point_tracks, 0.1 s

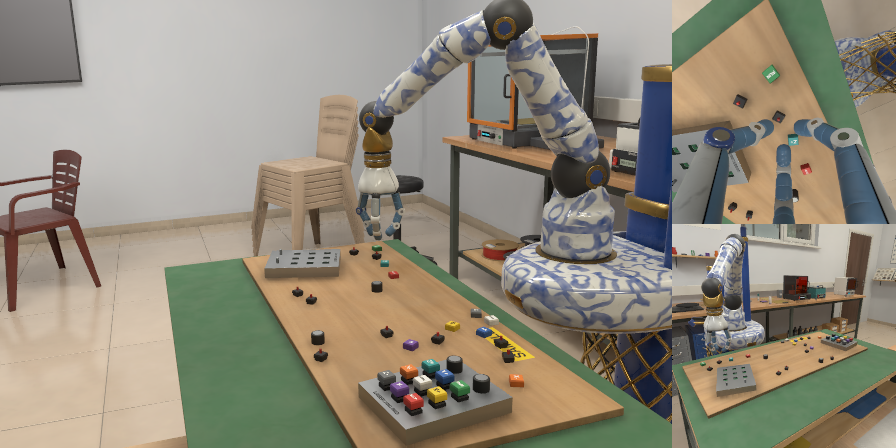R 98 16 1439, 5 96 26, 74 14 -66, 28, tips 0 -22 147, 19 11 146, -19 11 146. Base. Camera 462, -4 -97 -25
0: (377.2, 177.6, 1.408)
1: (370.5, 228.5, 1.454)
2: (387.1, 231.7, 1.423)
3: (0.000, -0.022, 0.147)
4: (0.019, 0.011, 0.146)
5: (-0.019, 0.011, 0.146)
base: (0.000, 0.000, 0.000)

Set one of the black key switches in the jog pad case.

0: (375.8, 182.6, 1.410)
1: (368.0, 233.2, 1.457)
2: (385.0, 236.7, 1.426)
4: (0.019, 0.011, 0.147)
